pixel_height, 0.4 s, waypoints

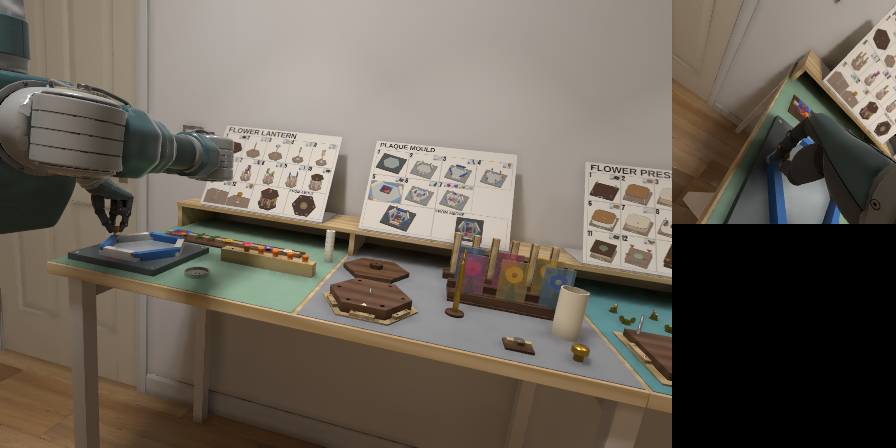R -553 275 991, 8 100 1, 26 -3 96, 0, tips 11 40 122, 21 44 121, 6 64 127, -10 43 56, -22 42 51. Base. Camera 334, 2 20 98, 99 -10 0

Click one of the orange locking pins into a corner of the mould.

R110227059502500494500t506516494i500499500m499483493r500500500l501498502 B500500500
